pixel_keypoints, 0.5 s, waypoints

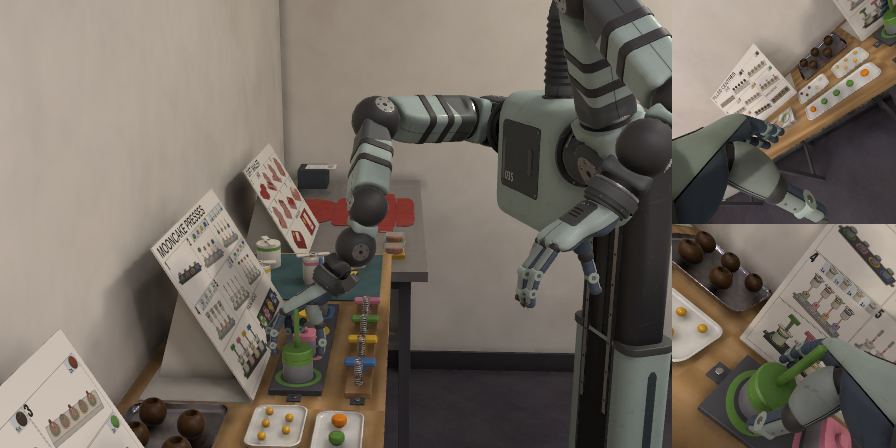R -65 214 1397, -1 100 2, -100 -1 8, 67, tips 13 0 104, 20 79 105, 5 80 105, -8 34 54. L 276 83 1012, 2 96 27, 97 -8 23, 81, tips 13 10 103, 18 -89 104, 3 -89 105, -11 -90 102. Base. Camera 625, -2 -96 -26

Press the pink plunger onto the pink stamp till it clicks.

R462544507484648507440646507t500506500i500494500m500494500r500500501 L726458500 B500500500
